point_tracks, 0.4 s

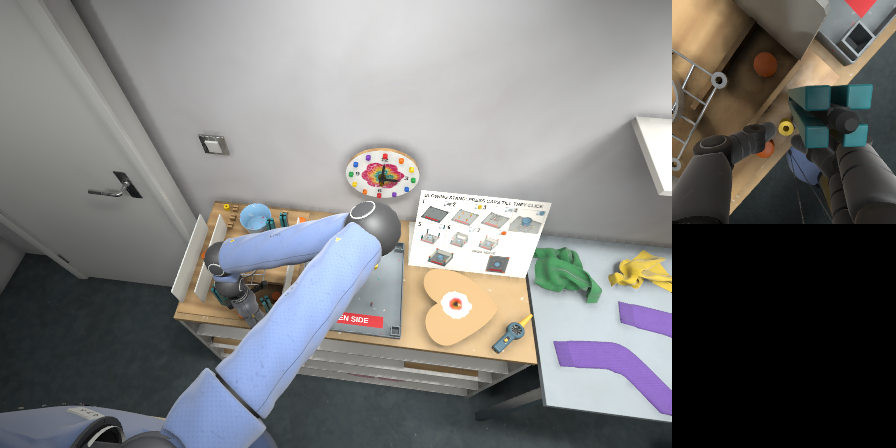R -270 293 1303, 9 49 87, 48 74 -47, 20, tips 0 -22 176, 15 21 178, -15 21 178. Base. Camera 1312, 0 -53 -85
0: (243.6, 299.3, 1.199)
1: (251.8, 306.0, 1.312)
2: (256.4, 316.1, 1.293)
3: (0.000, -0.022, 0.176)
4: (0.015, 0.021, 0.178)
5: (-0.015, 0.021, 0.178)
base: (0.000, 0.000, 0.000)

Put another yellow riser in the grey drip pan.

0: (244.7, 301.4, 1.213)
1: (253.2, 309.3, 1.324)
2: (256.3, 316.1, 1.311)
3: (0.000, -0.017, 0.176)
4: (0.015, 0.014, 0.178)
5: (-0.015, 0.013, 0.178)
